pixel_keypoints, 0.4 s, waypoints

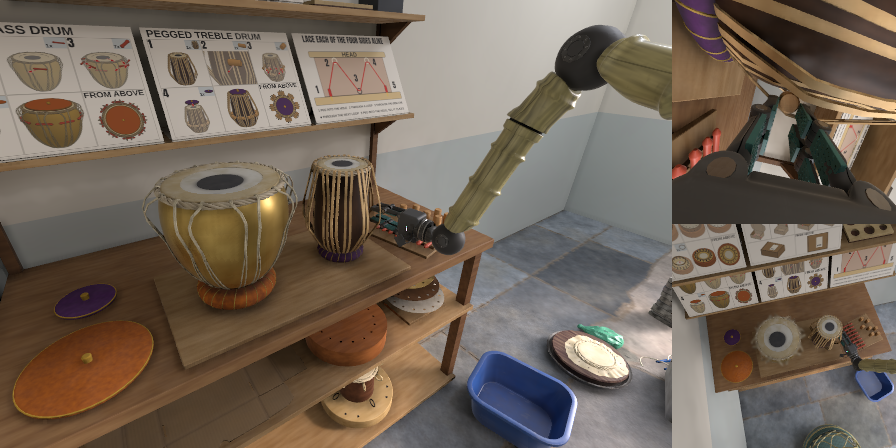R 135 -33 1052, -73 -32 61, 1 -89 -46, 25. Base. Camera 581, 1 -89 -46

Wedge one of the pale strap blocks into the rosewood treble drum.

R575501501542495503543470498 B500500500
